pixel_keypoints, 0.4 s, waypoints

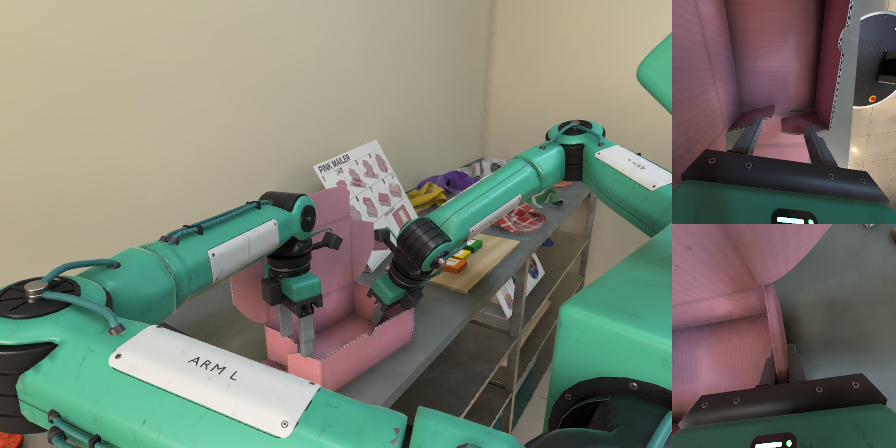R 89 185 918, -29 72 63, 73 -25 63, 11. L -64 186 750, 5 95 31, 54 23 -81, 62. Base. Camera 501, -4 -94 -33

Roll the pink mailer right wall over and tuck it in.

R565577499537637503546630499 L455580505474698503450663507 B500500500
